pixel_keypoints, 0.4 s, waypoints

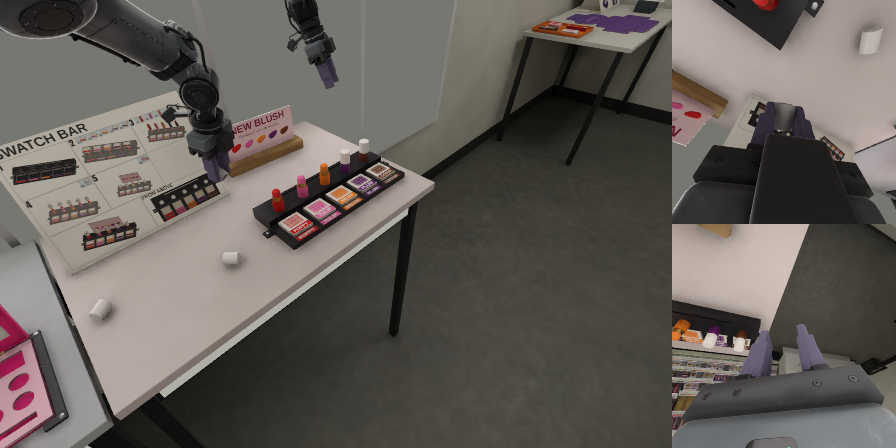R -15 -446 1081, 37 75 55, 29 -66 70, 36. L -276 -124 817, -8 65 75, -41 67 -62, 27. Base. Camera 598, -4 -74 -67

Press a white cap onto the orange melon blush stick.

R479227500 L418349536414399564421394538 B500500500
